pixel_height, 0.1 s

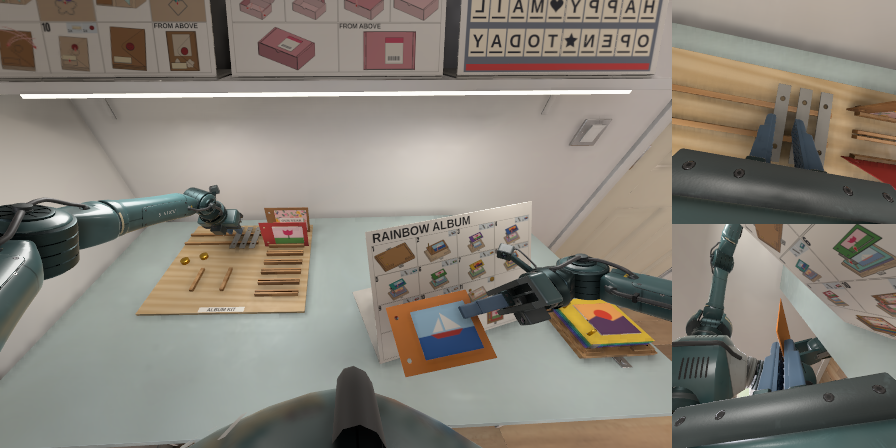R 230 368 210, -96 23 -17, 15 90 40, 4. L -346 499 581, 2 88 48, 100 -1 -2, 22. Base. Head 4 39. Camera 557, 0 63 78, 100 0 0

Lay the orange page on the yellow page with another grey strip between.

R467312186499500500496 L234229053501496500500 B500500500 E500499
